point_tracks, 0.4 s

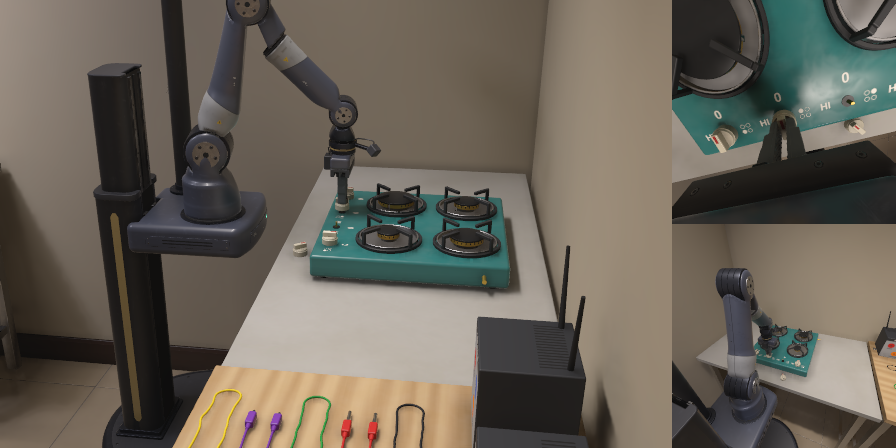R 16 -67 2007, 0 92 39, -14 38 -91, 10. Base. Camera 1650, 0 -92 -38
0: (341.8, 151.3, 1.960)
1: (342.3, 194.5, 2.020)
2: (340.7, 198.7, 1.993)
base: (0.000, 0.000, 0.000)

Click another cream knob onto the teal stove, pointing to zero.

0: (341.6, 155.1, 1.964)
1: (341.9, 198.9, 2.020)
2: (340.8, 201.8, 2.001)
